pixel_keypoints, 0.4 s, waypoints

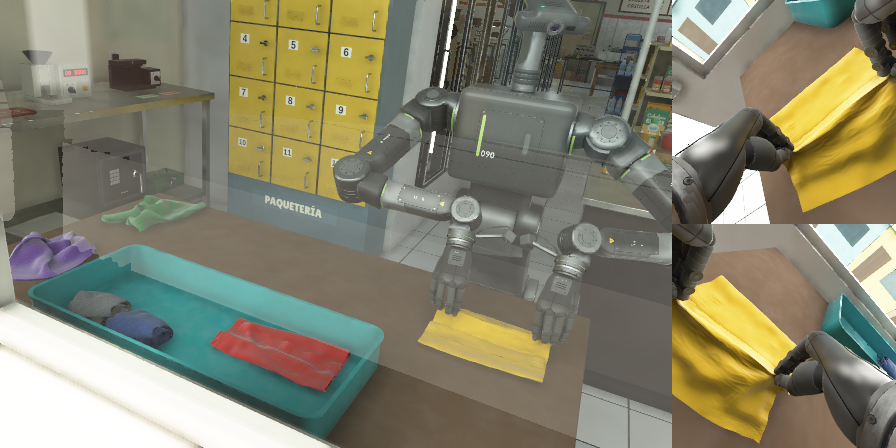R 265 193 1225, -9 93 37, -32 32 -89, 0, tips 14 38 125, 21 50 126, 7 49 127, -12 47 122, -28 49 109. L 436 238 1155, -10 92 37, 53 -27 81, 0, tips 14 -43 124, 21 -49 125, 3 -48 126, -13 -47 122, -28 -48 110. Base. Camera 1463, 9 -92 -38

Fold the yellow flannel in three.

R626523468618592474616600469t506539479i497479490m498488493r500501500l500500500 L719560465707633469705639469t506465480i497520490m502511493r500500500l500500500 B500500500
